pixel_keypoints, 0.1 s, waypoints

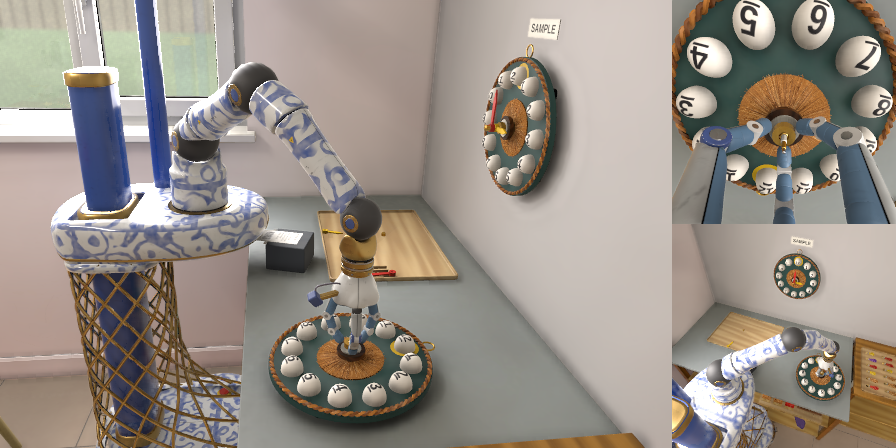R 30 224 994, -6 93 36, -7 -36 93, 33, tips 0 -25 146, 21 12 146, -21 12 147. Base. Camera 660, 3 -92 -38

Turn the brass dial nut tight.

R519589500516681505513662496t500505500i497498500m505497500 B500499500
